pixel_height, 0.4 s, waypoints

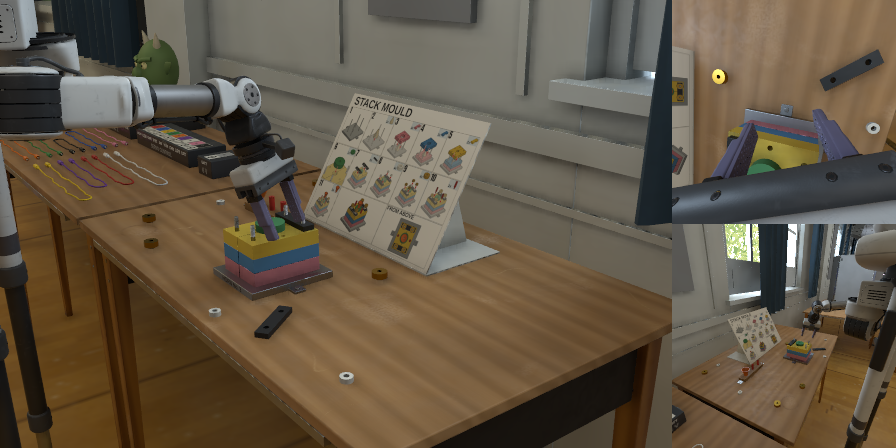R -96 432 1227, 32 95 -3, -55 15 -82, 65. Base. Camera 564, -1 33 94, 100 2 0

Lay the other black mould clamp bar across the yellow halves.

R279245113514576512482 B500500500
